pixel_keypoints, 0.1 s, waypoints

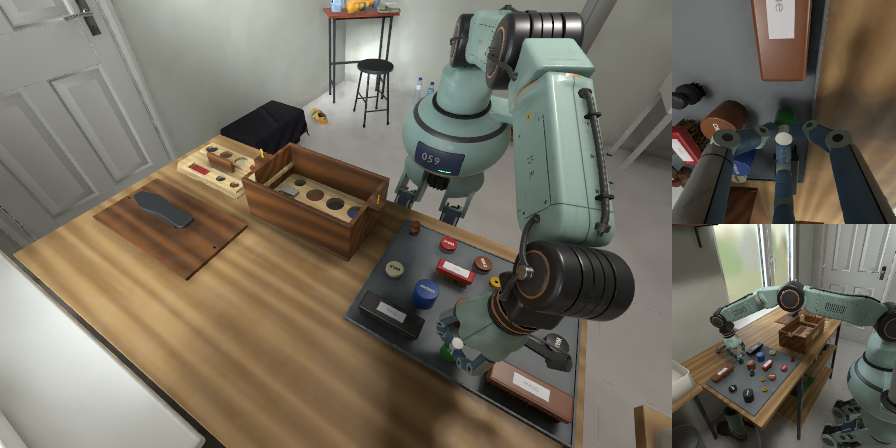R 205 201 507, -11 58 81, -89 31 -34, 15, tips 0 -16 146, 14 8 146, -13 7 146. Base. Camera 561, 1 -69 -72

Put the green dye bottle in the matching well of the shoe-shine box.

R658641499624671494615680503t500506498i492495496m507496497 B500500500
